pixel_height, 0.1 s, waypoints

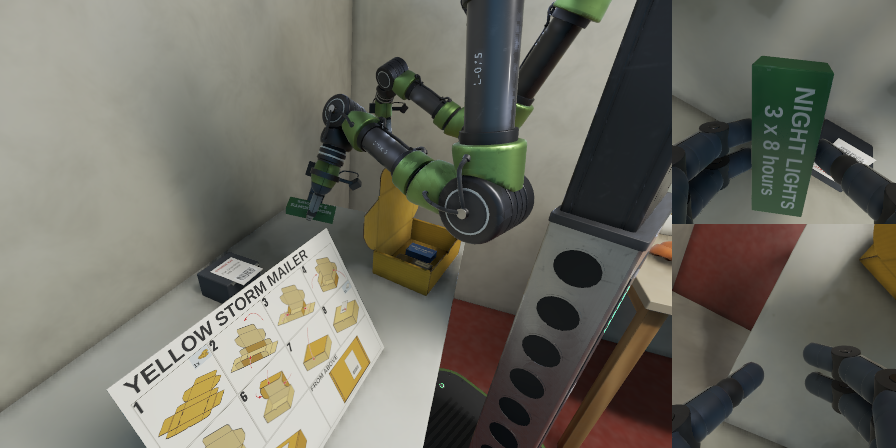R 157 281 1117, 0 100 0, 16 0 -99, 28, tips 0 -23 145, 12 22 147, -12 22 147. L -59 341 712, -30 88 37, -17 33 -93, 36, tips 0 27 145, 12 -26 146, -12 -27 147. Base. Camera 582, 0 48 88, 100 0 0

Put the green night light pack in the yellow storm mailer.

R380141303500501500501t500500500i500500500m500500500 L312207243500498500485t500486496i500512497m500513497 B435466514
